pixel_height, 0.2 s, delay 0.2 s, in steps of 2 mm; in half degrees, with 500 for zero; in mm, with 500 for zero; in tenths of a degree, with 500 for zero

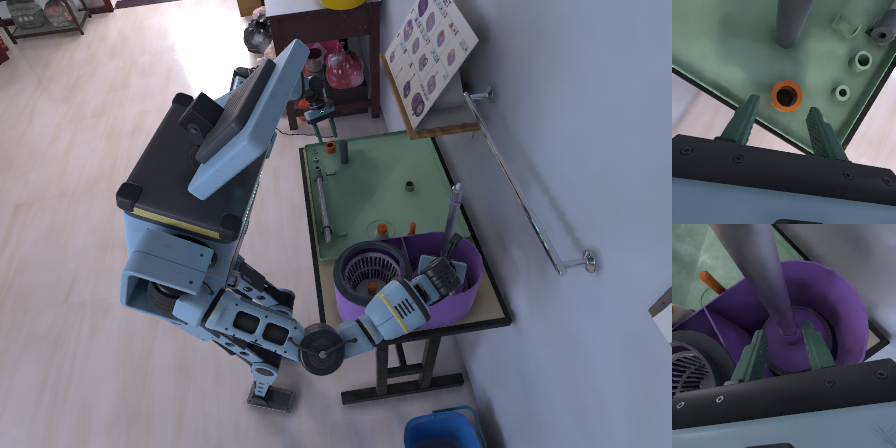R 213 1025 686, 21 71 67, 96 0 -29, 41. L -120 1182 1412, 24 87 -44, -88 -1 -48, 56. Base. Camera 1959, -6 77 63, 100 7 0

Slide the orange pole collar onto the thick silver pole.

R442261467 L329146372500500500500
